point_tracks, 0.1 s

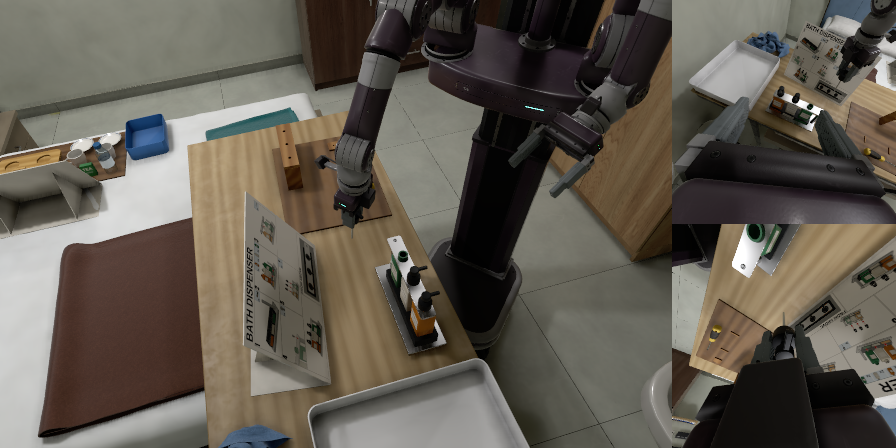R 39 -19 1055, 2 53 85, -48 75 -46, 31. L 393 -97 886, -68 71 17, -52 -63 58, 94. Base. Camera 1062, -7 -64 -76
0: (352.7, 184.1, 0.953)
1: (356.7, 207.1, 1.067)
2: (346.7, 223.1, 1.043)
10: (581.3, 128.0, 0.865)
11: (512.7, 157.9, 0.919)
12: (557.5, 190.8, 0.853)
base: (0.000, 0.000, 0.000)

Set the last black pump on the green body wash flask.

0: (377.1, 189.3, 0.932)
1: (373.6, 212.9, 1.044)
2: (373.4, 227.9, 1.022)
10: (581.3, 127.9, 0.865)
11: (512.7, 157.8, 0.919)
12: (557.4, 190.7, 0.853)
